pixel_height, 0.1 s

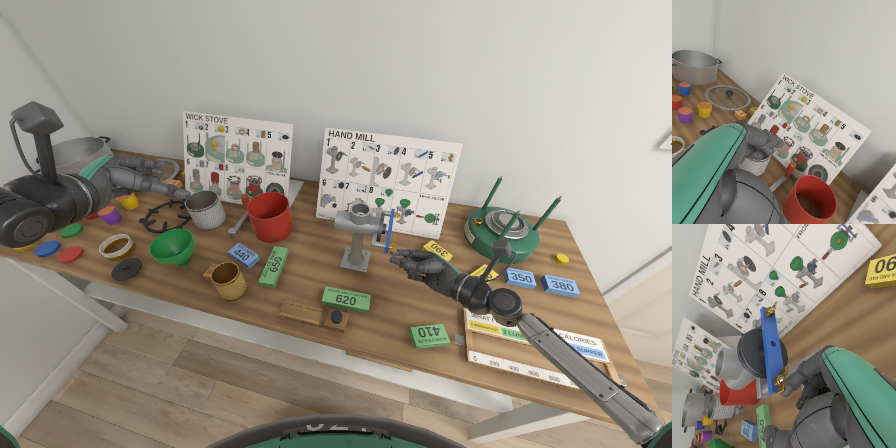R 137 474 357, -97 0 26, 22 52 83, 20, tips 15 24 124, 14 74 126, 7 44 75, -10 40 66, -21 39 60. L -303 282 386, 58 57 58, 71 1 -71, 96, tips 15 12 123, 21 -106 124, 4 -106 125, -13 -107 122, -28 -104 102. Base. Head 0 46. Camera 648, 0 72 70, 100 0 0

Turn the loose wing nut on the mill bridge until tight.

R397249191502500500485t500500500i503487497m500500500r500500500l500499500 L168179367 B500500500
